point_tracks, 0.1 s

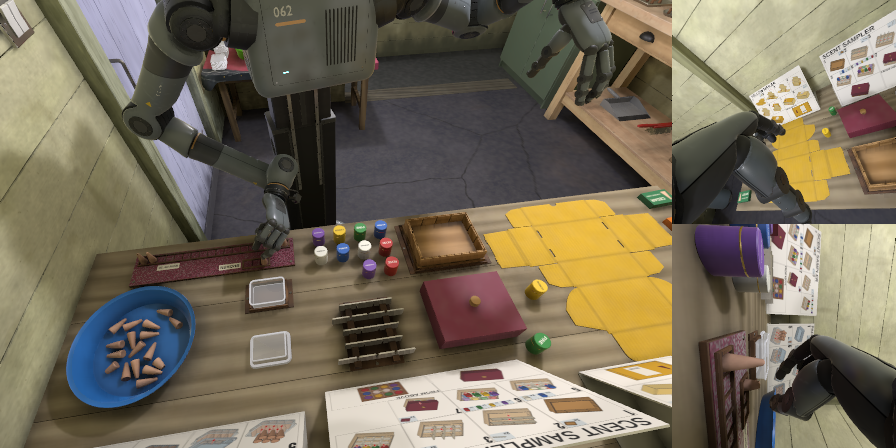R -190 63 800, -58 82 3, 54 41 -74, 12, tips 17 25 124, 25 64 125, 6 43 72, -13 40 64. L 444 -280 636, 1 63 78, -50 -67 55, 96, tips 17 13 122, 29 -106 123, 6 -107 125, -18 -107 121. Base. Camera 1551, -1 -62 -78
0: (286.9, 209.1, 0.797)
1: (257.3, 245.2, 0.812)
2: (261.9, 251.1, 0.788)
3: (0.017, 0.025, 0.124)
4: (0.025, 0.064, 0.125)
5: (0.006, 0.043, 0.072)
6: (-0.013, 0.040, 0.064)
10: (594.6, 14.3, 0.543)
11: (532.6, 70.8, 0.668)
12: (584.2, 95.7, 0.604)
13: (0.017, 0.013, 0.122)
14: (0.029, -0.106, 0.123)
15: (0.006, -0.107, 0.125)
16: (-0.018, -0.107, 0.121)
base: (0.000, 0.000, 0.000)

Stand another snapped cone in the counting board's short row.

0: (275.7, 203.1, 0.750)
1: (254.8, 242.0, 0.795)
2: (258.7, 248.6, 0.774)
3: (0.017, 0.028, 0.124)
4: (0.025, 0.065, 0.125)
5: (0.006, 0.044, 0.074)
6: (-0.013, 0.041, 0.065)
10: (594.5, 14.2, 0.542)
11: (532.5, 70.8, 0.668)
12: (584.0, 95.7, 0.604)
